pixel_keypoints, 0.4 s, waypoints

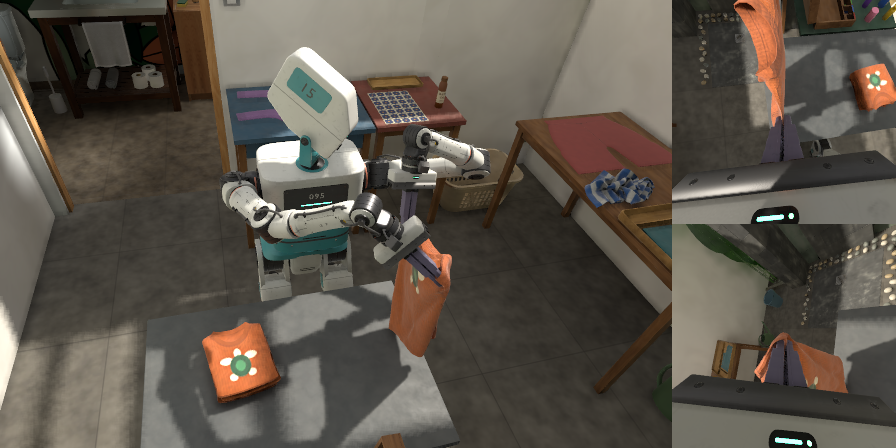R 249 132 1092, 70 63 33, -71 62 34, 3. L 201 7 1314, -7 94 34, -96 3 -29, 2. Base. Camera 2069, 6 -73 -68

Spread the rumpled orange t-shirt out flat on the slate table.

R569548515608580517599591520 L580428490571486499576486497 B500500500
